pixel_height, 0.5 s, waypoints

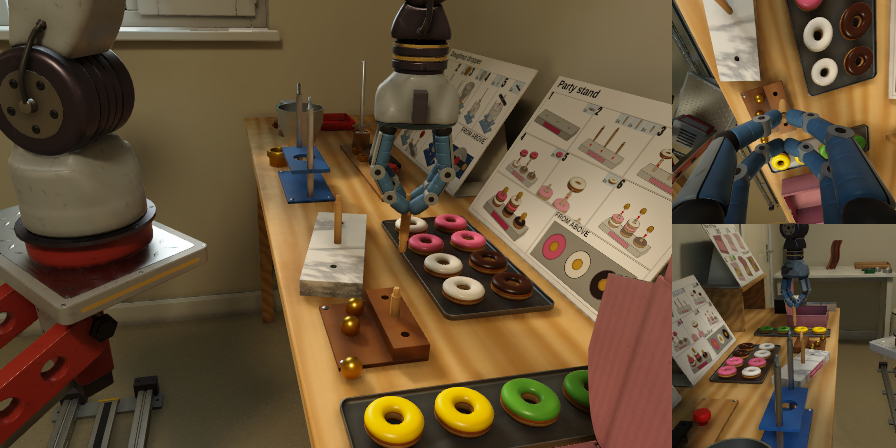R 93 227 585, 0 100 0, 100 0 -7, 3, tips 18 -9 146, 18 10 146, -18 6 144, -18 -6 144. Base. Camera 402, 1 41 91, 100 -2 0

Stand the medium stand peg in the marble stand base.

R377176157501500500497t500510496i500485493m500490496r500509496 B500500500
